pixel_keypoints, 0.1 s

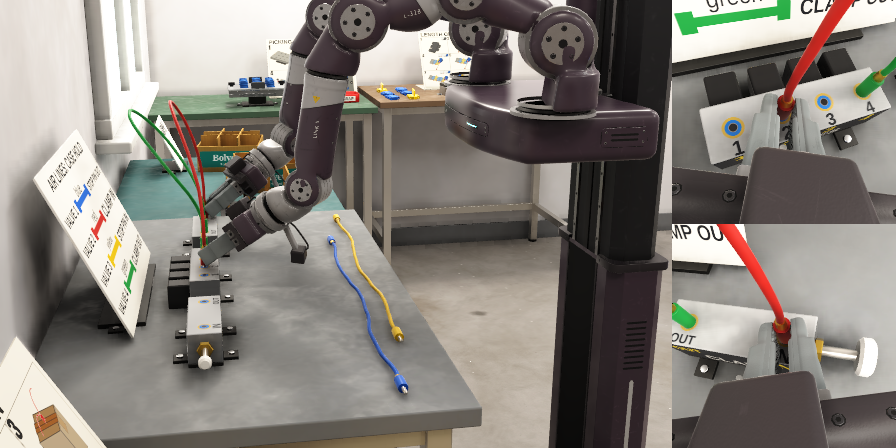R -261 -34 1780, -73 66 -20, -45 -25 86, 13. L -215 51 1472, -77 50 40, 30 -27 92, 13. Base. Camera 532, -1 -96 -28

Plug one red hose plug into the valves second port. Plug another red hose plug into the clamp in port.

R417425501377484505374481499 L426499502380552498374558506 B500500500
